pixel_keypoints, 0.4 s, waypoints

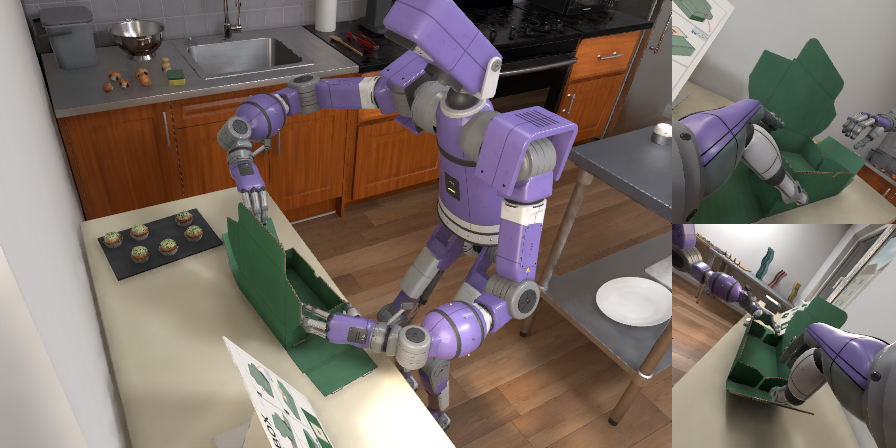R -191 -17 1302, 8 94 32, 35 27 -90, 41, tips 15 19 124, 21 75 125, 4 75 125, -12 76 122. L -32 184 1177, -57 -30 76, 80 -1 60, 96, tips 15 14 122, 21 -102 126, 6 -106 125, -5 -105 120. Base. Camera 1772, 5 -80 -60

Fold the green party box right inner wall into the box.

R396413561405481547412481545t500500500i500500500m500500500r500500500 L515662506505620505463631507t500499500i500498499m498502501r493506502 B500500500
